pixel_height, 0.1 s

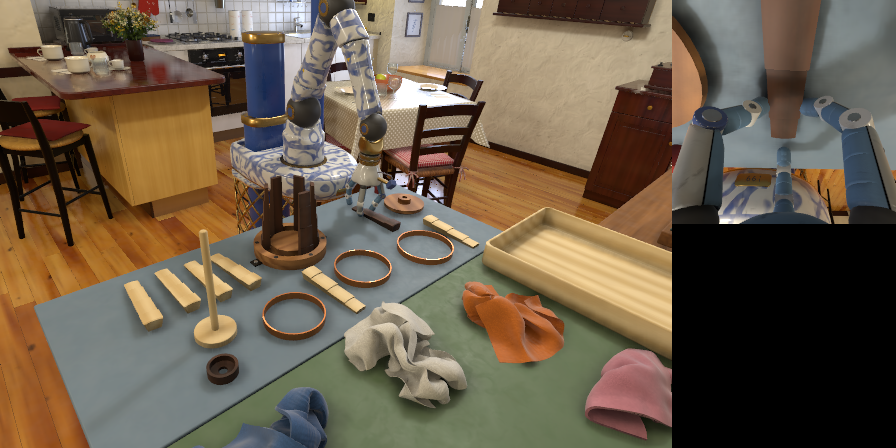R 106 581 1144, -3 100 3, -97 -2 -23, 55, tips 0 -24 147, 21 14 147, -50 29 147. Base. Camera 598, 2 49 87, 100 -4 0

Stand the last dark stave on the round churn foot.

R363207017500500500485t500504499i495493497m500500500 B500500500
